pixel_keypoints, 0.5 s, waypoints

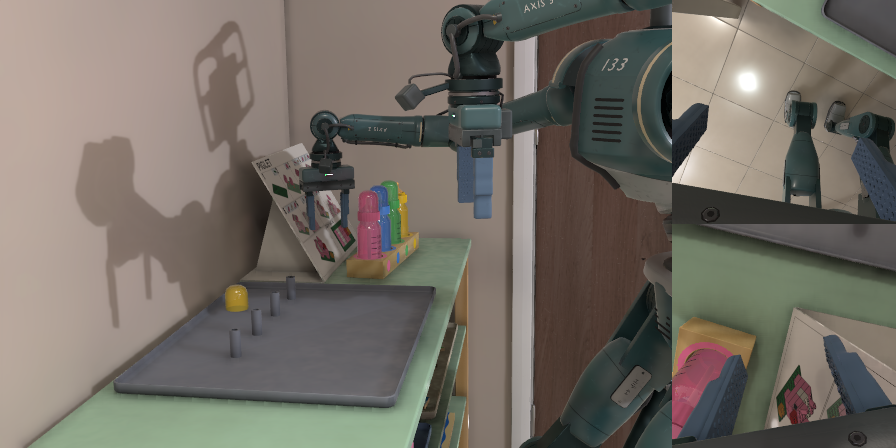R -17 -2 1831, 3 98 18, -97 7 -22, 60. L 173 -29 1075, 3 98 19, -2 -18 98, 110. Base. Camera 468, -3 -98 -19

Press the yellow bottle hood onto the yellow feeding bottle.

R489414500509495500473499500 L636320500 B508490539
